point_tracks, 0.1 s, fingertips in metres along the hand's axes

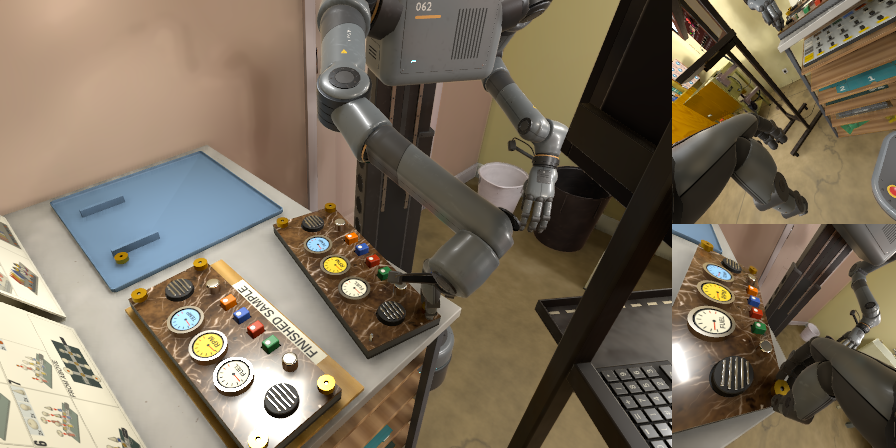R 172 150 811, -1 80 60, 16 -59 79, 18, tips 16 30 123, 25 65 124, 6 63 124, -13 40 59. L 514 -21 1195, -2 80 60, 27 -57 77, 80, tips 17 2 123, 28 -94 124, 6 -95 125, -17 -96 121. Base. Camera 1533, 1 -80 -60
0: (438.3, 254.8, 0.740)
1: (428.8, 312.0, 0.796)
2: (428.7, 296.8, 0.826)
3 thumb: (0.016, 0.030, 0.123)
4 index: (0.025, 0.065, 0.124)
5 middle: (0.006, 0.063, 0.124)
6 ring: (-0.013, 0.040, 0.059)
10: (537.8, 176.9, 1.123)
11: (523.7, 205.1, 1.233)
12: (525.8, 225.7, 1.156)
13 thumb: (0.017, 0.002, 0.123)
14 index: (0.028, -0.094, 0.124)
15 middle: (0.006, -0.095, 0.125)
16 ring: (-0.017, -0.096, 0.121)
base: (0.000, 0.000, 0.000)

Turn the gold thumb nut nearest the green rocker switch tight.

0: (438.0, 254.2, 0.741)
1: (425.7, 307.5, 0.805)
2: (431.5, 300.2, 0.820)
3 thumb: (0.020, 0.060, 0.111)
4 index: (0.024, 0.050, 0.119)
5 middle: (0.006, 0.050, 0.118)
6 ring: (-0.013, 0.041, 0.058)
10: (537.6, 176.7, 1.123)
11: (523.5, 205.0, 1.233)
12: (525.7, 225.6, 1.156)
13 thumb: (0.016, 0.001, 0.123)
16 ring: (-0.016, -0.095, 0.121)
